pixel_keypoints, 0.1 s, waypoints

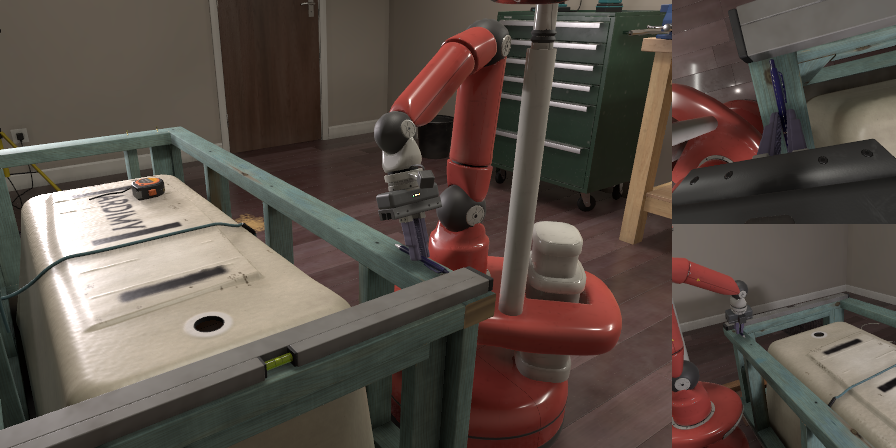R 153 53 1012, 21 98 8, -84 22 -50, 10. Camera 1036, -1 -93 -38

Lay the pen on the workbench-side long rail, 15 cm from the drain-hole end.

R568454504585546501576550506
